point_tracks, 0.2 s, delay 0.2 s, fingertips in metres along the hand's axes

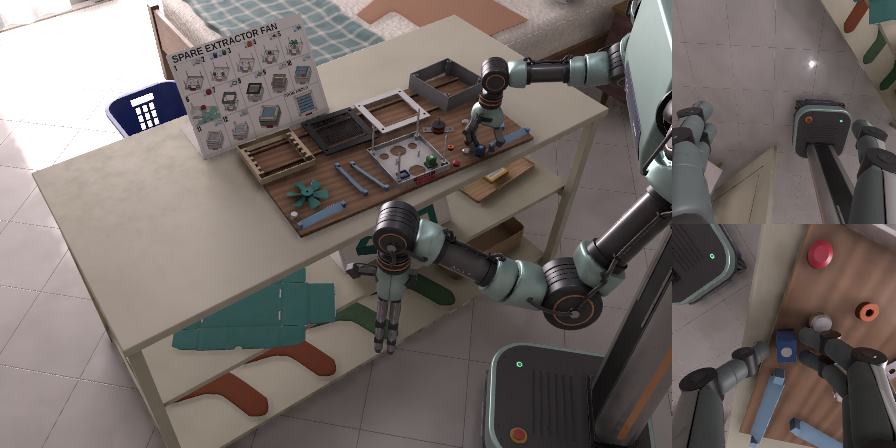R 407 -213 1841, 2 70 71, -79 -43 44, 27, tips 0 -23 145, 12 22 146, -12 22 146. L 104 171 1259, 2 70 71, 20 -70 68, 126, tips 0 75 145, 12 -74 147, -12 -74 147. Base. Camera 1214, -2 -70 -71
0: (487.3, 111.0, 1.755)
1: (488.6, 149.6, 1.831)
2: (473.5, 143.2, 1.851)
3 thumb: (0.000, -0.023, 0.145)
4 index: (0.012, 0.022, 0.146)
5 middle: (-0.012, 0.022, 0.146)
10: (392.1, 272.3, 1.173)
11: (394.9, 283.6, 1.309)
12: (383.8, 344.8, 1.209)
13 thumb: (0.000, 0.075, 0.145)
14 index: (0.012, -0.074, 0.147)
15 middle: (-0.012, -0.074, 0.147)
base: (0.000, 0.000, 0.000)

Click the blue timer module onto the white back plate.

0: (487.3, 111.0, 1.755)
1: (487.0, 148.9, 1.833)
2: (475.1, 143.8, 1.849)
3 thumb: (0.000, -0.018, 0.145)
4 index: (0.012, 0.016, 0.146)
5 middle: (-0.012, 0.016, 0.146)
10: (392.0, 272.3, 1.173)
11: (394.9, 283.6, 1.309)
12: (383.8, 344.8, 1.209)
